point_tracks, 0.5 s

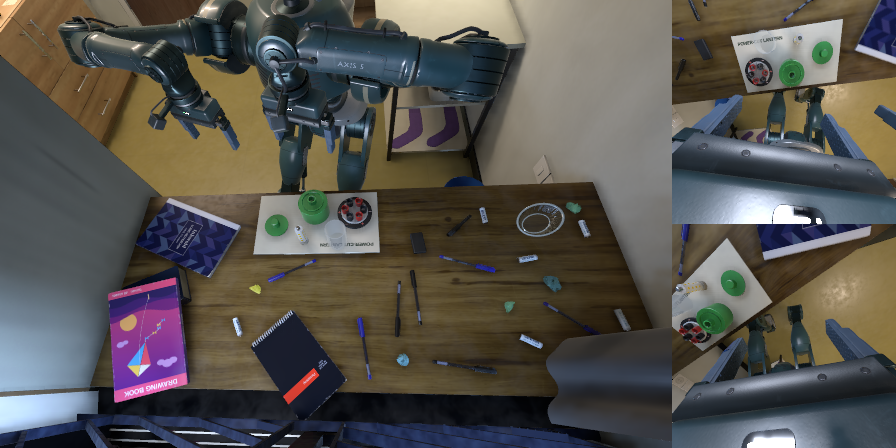R -304 -213 770, 9 44 90, -93 -29 24, 110. L -66 -178 650, 9 43 90, -93 -29 23, 110. Base. Camera 839, -9 -43 -90
0: (188.5, 99.4, 0.662)
1: (235.5, 143.6, 0.754)
2: (192.1, 131.9, 0.785)
10: (291.3, 92.2, 0.542)
11: (276.2, 131.7, 0.665)
12: (332.1, 145.8, 0.635)
base: (0.000, 0.000, 0.000)

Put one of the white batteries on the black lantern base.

0: (188.7, 99.3, 0.662)
1: (235.7, 143.6, 0.754)
2: (192.2, 131.8, 0.785)
10: (291.6, 91.9, 0.542)
11: (276.4, 131.5, 0.664)
12: (332.3, 145.6, 0.635)
base: (0.028, -0.040, -0.065)
